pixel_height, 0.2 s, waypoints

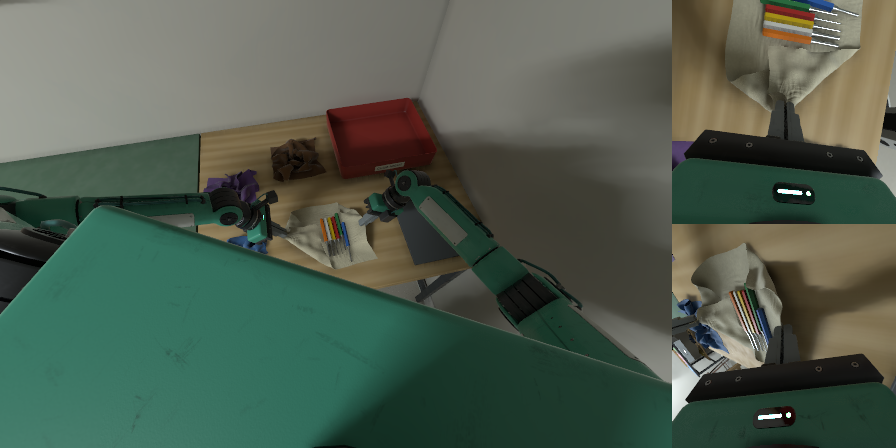R 88 742 398, -56 82 -11, 80 57 17, 2. L -163 718 349, 48 87 10, 20 0 -98, 2. Base. Head 18 62. Camera 779, 0 88 47, 100 0 0

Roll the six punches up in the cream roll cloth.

R366221034499501503499 L281233052500500500499 E499500
